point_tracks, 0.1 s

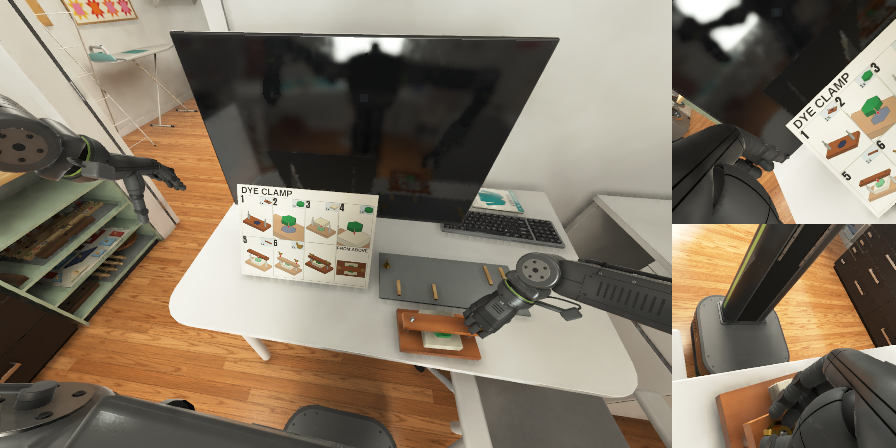R 357 251 541, 19 61 77, -85 49 -18, 13, tips 12 26 105, 18 51 105, 3 52 105, -11 53 102, -23 54 92. L -335 -45 433, 0 70 72, -17 71 -69, 81, tips 13 10 103, 18 -89 104, 3 -90 105, -11 -90 102, -24 -88 86. Base. Camera 663, 0 -70 -72
0: (501.8, 312.3, 0.448)
1: (487.7, 323.1, 0.544)
2: (477.6, 331.1, 0.538)
3: (0.012, 0.026, 0.105)
4: (0.018, 0.051, 0.105)
5: (0.003, 0.052, 0.105)
6: (-0.011, 0.053, 0.102)
7: (-0.023, 0.054, 0.092)
10: (119.1, 140.3, 0.347)
11: (142.2, 218.0, 0.399)
12: (179.0, 184.7, 0.468)
13: (0.013, 0.010, 0.103)
14: (0.018, -0.089, 0.104)
15: (0.003, -0.090, 0.105)
16: (-0.011, -0.090, 0.102)
17: (-0.024, -0.088, 0.086)
base: (0.000, 0.000, 0.000)

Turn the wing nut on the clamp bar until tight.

0: (493.4, 304.5, 0.460)
1: (487.4, 328.2, 0.536)
2: (472.3, 326.9, 0.545)
3: (0.013, 0.027, 0.105)
5: (0.004, 0.052, 0.105)
6: (-0.011, 0.052, 0.102)
10: (119.5, 140.4, 0.348)
11: (142.5, 218.0, 0.399)
12: (179.2, 184.7, 0.468)
